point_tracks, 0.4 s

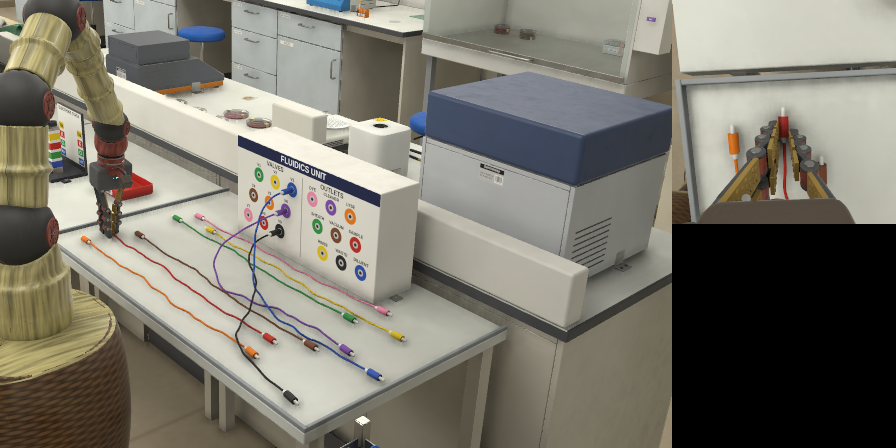R -563 7 2113, -14 86 49, 74 -23 63, 12. Base. Camera 889, 4 -92 -39
0: (109.8, 183.4, 2.054)
1: (103.6, 227.5, 2.103)
2: (115.4, 224.4, 2.123)
base: (0.000, 0.000, 0.000)

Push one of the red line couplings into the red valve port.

0: (121.9, 163.1, 2.018)
1: (118.4, 207.4, 2.074)
2: (126.4, 205.9, 2.084)
